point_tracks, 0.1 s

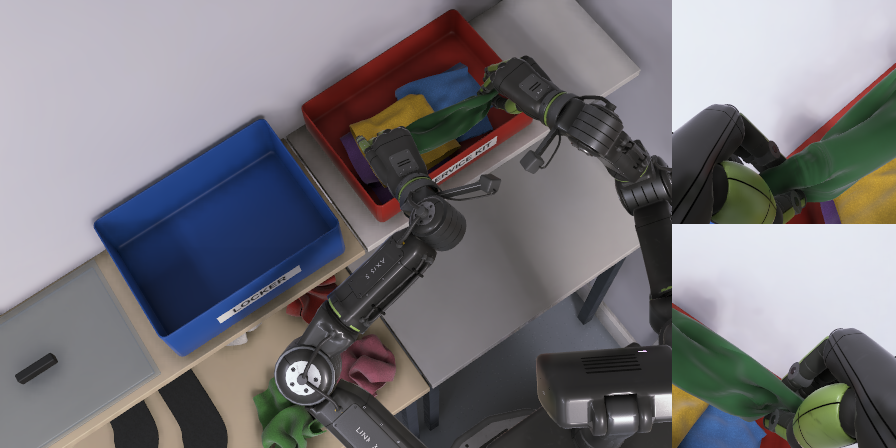R 251 -216 1568, -31 -3 95, -59 -78 -21, 1, tips 15 36 125, 22 52 126, 2 52 127, -12 47 122, -27 49 109. L 90 -119 1542, -15 -9 98, 38 91 14, 0, tips 17 -32 123, 21 -48 125, 5 -47 125, -12 -47 122, -27 -84 110. Base. Camera 1932, -10 -37 -92
0: (523.1, 84.2, 1.454)
1: (490.6, 97.6, 1.570)
2: (483.5, 87.3, 1.565)
3: (0.015, 0.036, 0.125)
4: (0.022, 0.052, 0.126)
5: (0.002, 0.052, 0.127)
6: (-0.012, 0.047, 0.122)
7: (-0.027, 0.049, 0.109)
10: (407.5, 150.7, 1.423)
11: (392.9, 155.6, 1.543)
12: (388.4, 144.2, 1.540)
13: (0.017, -0.032, 0.123)
14: (0.021, -0.048, 0.125)
15: (0.005, -0.047, 0.125)
16: (-0.012, -0.047, 0.122)
17: (-0.027, -0.084, 0.110)
base: (0.000, 0.000, 0.000)

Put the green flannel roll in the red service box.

0: (519.2, 76.9, 1.458)
1: (487.5, 91.7, 1.574)
2: (480.7, 82.0, 1.571)
3: (0.020, 0.076, 0.103)
4: (0.018, 0.027, 0.113)
5: (0.005, 0.036, 0.119)
10: (403.4, 143.0, 1.430)
11: (389.9, 149.8, 1.549)
12: (385.3, 138.5, 1.547)
13: (0.019, -0.066, 0.107)
14: (0.018, -0.027, 0.114)
15: (0.005, -0.037, 0.119)
